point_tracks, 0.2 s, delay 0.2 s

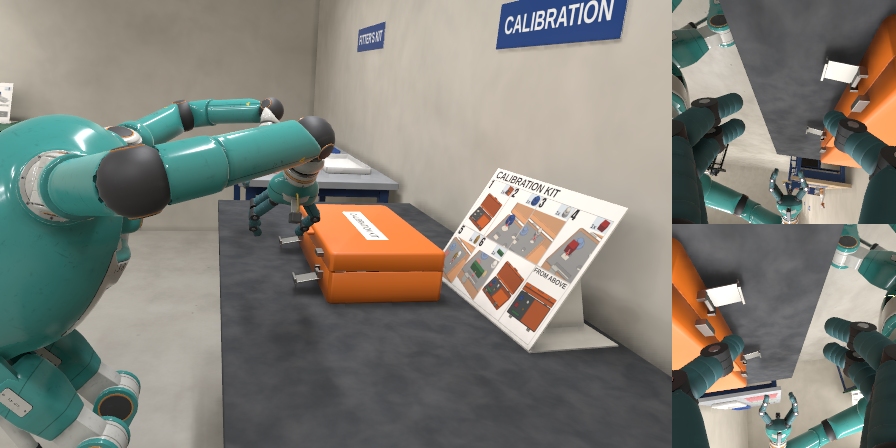R -109 6 1044, -31 62 73, -94 -10 -31, 66, tips 0 -42 145, 12 40 147, -12 41 147. L -199 -110 1466, -6 92 -38, 98 13 17, 65, tips 0 42 145, 12 -41 147, -12 -40 147. Base. Camera 441, 7 -97 -25
0: (293.9, 184.8, 0.957)
1: (299.6, 228.6, 1.058)
2: (256.1, 224.0, 1.031)
3: (0.000, -0.042, 0.145)
4: (0.012, 0.040, 0.147)
5: (-0.012, 0.041, 0.147)
10: (266.0, 143.8, 1.511)
11: (276.9, 184.6, 1.473)
12: (245.4, 180.0, 1.458)
13: (0.000, 0.042, 0.145)
14: (0.012, -0.041, 0.147)
15: (-0.012, -0.040, 0.147)
base: (0.000, 0.000, 0.000)

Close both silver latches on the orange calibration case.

0: (294.5, 191.0, 0.959)
1: (299.4, 233.6, 1.061)
2: (256.0, 229.1, 1.033)
4: (0.012, 0.041, 0.147)
10: (266.4, 147.7, 1.514)
11: (276.8, 188.4, 1.474)
12: (245.3, 183.5, 1.460)
15: (-0.012, -0.041, 0.147)
